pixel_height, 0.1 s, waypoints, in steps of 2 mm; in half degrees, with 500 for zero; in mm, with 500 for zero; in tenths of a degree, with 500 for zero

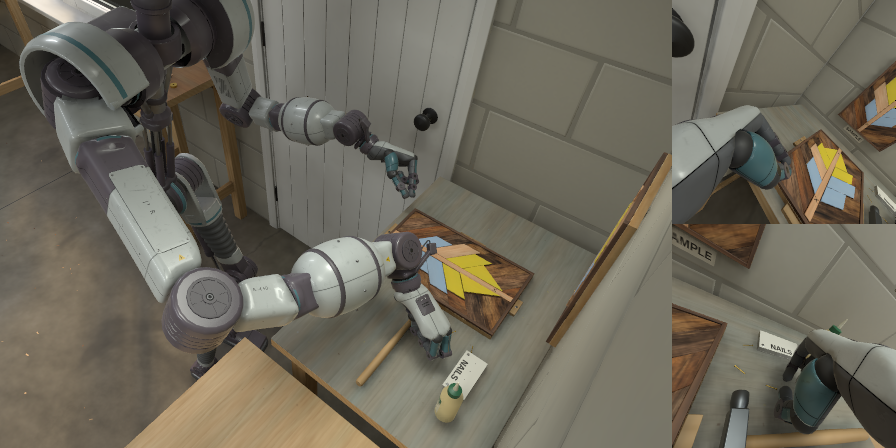R 239 1024 582, 5 99 -9, 48 -10 -87, 2, tips 24 42 133, 27 74 135, 9 54 93. L 232 952 1031, 22 47 -86, -94 -11 -31, 0, tips 20 -49 153, 26 -65 155, 9 -54 85. Base. Camera 1897, 2 73 69, 100 -3 0

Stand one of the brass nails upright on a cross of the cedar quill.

R426346436500500500501t500500500i500501500m499500500 L408191473501501499501t501497499i500502500m500500500 B500500500
